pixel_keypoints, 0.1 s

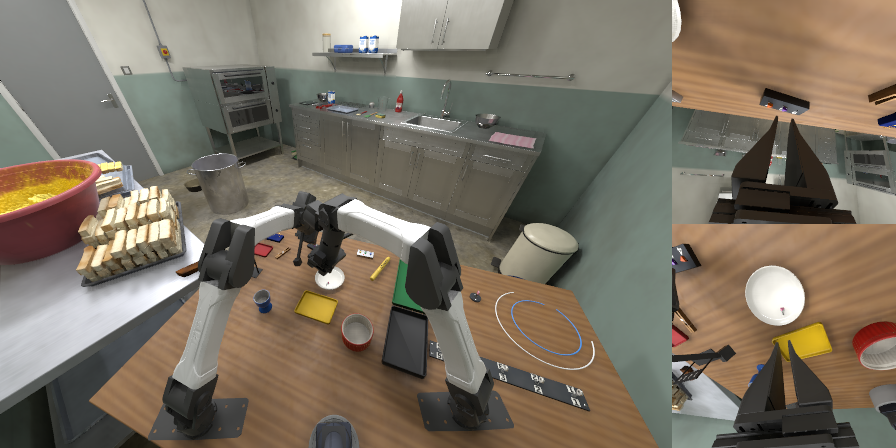R -16 133 713, -21 77 60, 79 49 -36, 12. L -94 77 895, 23 26 94, -92 -25 30, 17. Camera 1508, 0 -79 -62

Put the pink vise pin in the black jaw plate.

R499523521488561517496569516 L457516458466520467477526462
